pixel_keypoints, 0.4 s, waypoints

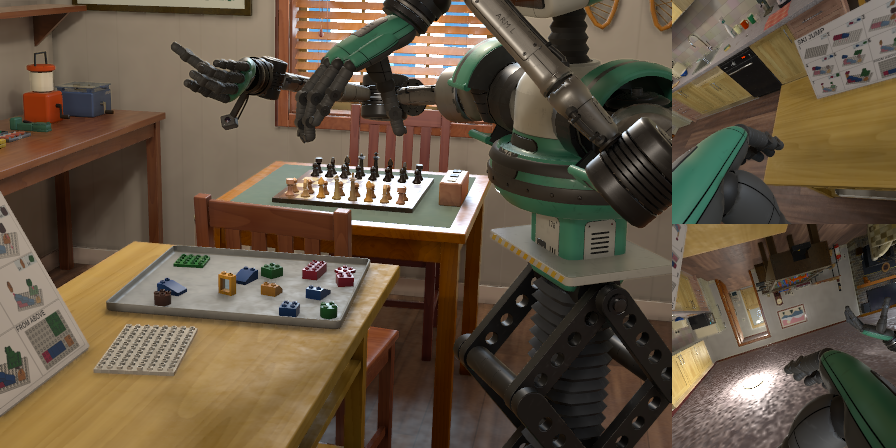R -238 -252 1562, -75 -33 -57, 32 57 -76, 96, tips 15 -12 123, 21 106 124, 4 106 125, -13 107 122, -28 104 102. L 20 -115 1177, -2 96 26, 96 -6 27, 96, tips 15 12 123, 21 -106 124, 4 -106 125, -13 -107 122, -28 -104 102. Base. Camera 637, 2 -97 -26

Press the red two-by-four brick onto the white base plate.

R388344550338395607313371598t500500500r500500500l500500500 L518203500 B500500500
